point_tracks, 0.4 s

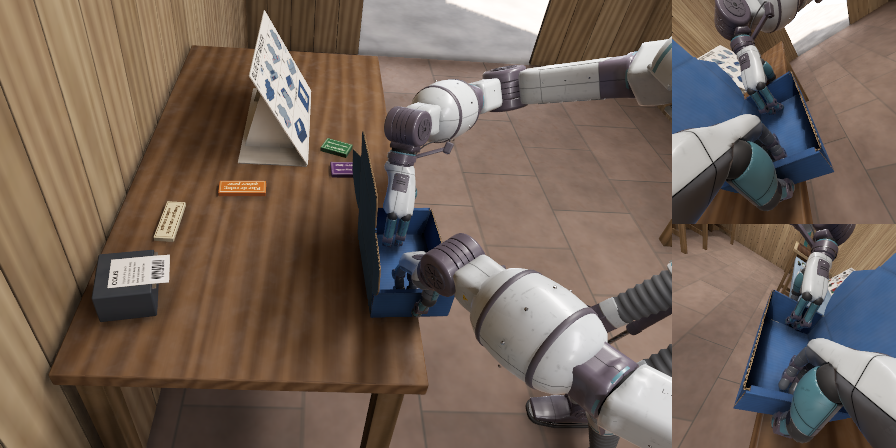R 145 17 1290, -4 67 74, -24 72 -66, 37, tips 20 28 153, 30 84 153, 6 86 154. L 160 165 1115, -8 78 62, 30 62 -73, 17, tips 22 -41 152, 29 -76 152, 6 -82 153. Base. Camera 1673, 7 -74 -67
0: (402.4, 194.8, 1.201)
1: (397.6, 221.8, 1.309)
2: (393.8, 239.0, 1.272)
3: (0.020, 0.028, 0.153)
4: (0.030, 0.084, 0.153)
5: (0.006, 0.086, 0.154)
10: (423.2, 260.1, 1.040)
11: (416.2, 309.3, 1.102)
12: (408.9, 296.3, 1.129)
13: (0.022, -0.041, 0.152)
14: (0.029, -0.076, 0.152)
15: (0.006, -0.082, 0.153)
base: (0.000, 0.000, 0.000)

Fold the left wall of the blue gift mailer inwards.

0: (401.7, 198.5, 1.207)
1: (396.5, 226.5, 1.311)
2: (393.7, 239.1, 1.285)
3: (0.022, 0.037, 0.151)
4: (0.030, 0.082, 0.153)
5: (0.006, 0.085, 0.154)
10: (421.6, 261.4, 1.045)
11: (413.7, 308.5, 1.109)
12: (409.7, 301.7, 1.124)
13: (0.025, -0.071, 0.140)
14: (0.029, -0.062, 0.148)
15: (0.006, -0.072, 0.151)
